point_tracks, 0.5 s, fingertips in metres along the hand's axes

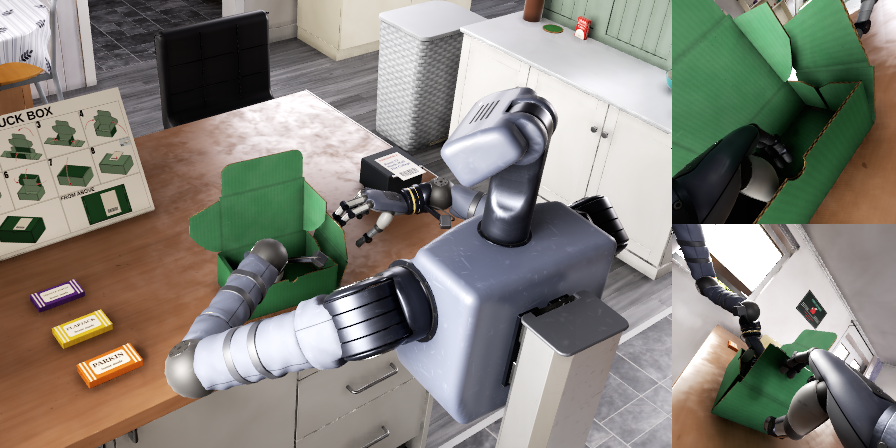R 30 18 1871, -73 66 17, -61 -50 -62, 65, tips 15 7 124, 23 86 125, 6 87 125, -10 40 66, -21 39 60. L -139 134 1842, -7 73 68, 11 68 -72, 16, tips 15 -31 124, 24 -62 125, 6 -62 125, -10 -40 66, -21 -39 59. Base. Camera 2129, 6 -82 -57
0: (389.9, 194.2, 1.850)
1: (360.5, 240.9, 1.897)
2: (337.2, 221.5, 1.844)
3 thumb: (0.015, 0.007, 0.124)
4 index: (0.023, 0.086, 0.125)
5 middle: (0.006, 0.087, 0.125)
6 ring: (-0.010, 0.040, 0.066)
7 little: (-0.021, 0.039, 0.060)
10: (271.3, 245.9, 1.761)
11: (270.4, 292.2, 1.829)
12: (269.4, 279.9, 1.855)
13 thumb: (0.015, -0.031, 0.124)
14 index: (0.024, -0.062, 0.125)
15 middle: (0.006, -0.062, 0.125)
16 ring: (-0.010, -0.040, 0.066)
17 little: (-0.021, -0.039, 0.059)
base: (0.000, 0.000, 0.000)

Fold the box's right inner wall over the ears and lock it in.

0: (382.0, 205.0, 1.860)
1: (352.3, 251.1, 1.905)
2: (329.4, 231.8, 1.852)
3 thumb: (0.015, 0.006, 0.124)
4 index: (0.024, 0.086, 0.126)
7 little: (-0.021, 0.039, 0.059)
10: (271.7, 250.8, 1.769)
11: (271.0, 297.0, 1.837)
12: (269.9, 284.2, 1.864)
13 thumb: (0.020, -0.030, 0.125)
15 middle: (0.006, -0.062, 0.126)
16 ring: (-0.010, -0.041, 0.065)
